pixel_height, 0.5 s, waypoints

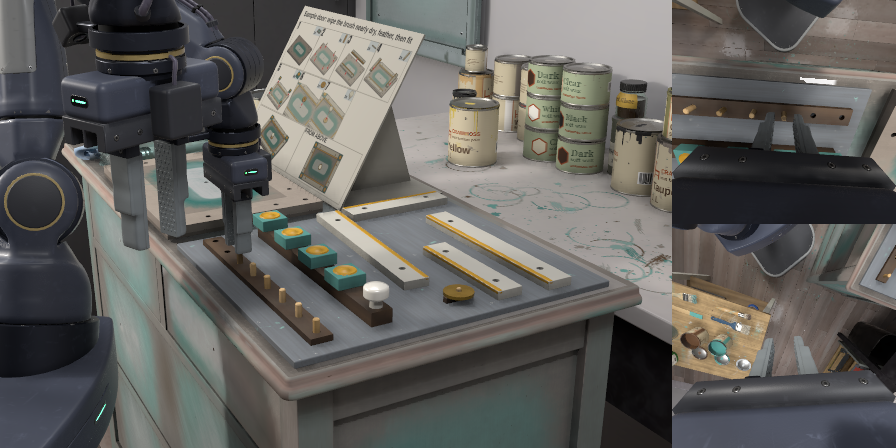R -142 243 657, -1 100 0, 62 0 78, 26. L -131 430 1109, 0 100 0, -45 0 89, 24. Base. Camera 480, 0 35 94, 100 1 0

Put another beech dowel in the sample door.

R154225237500500500500 L238248038500500500500 B500500500
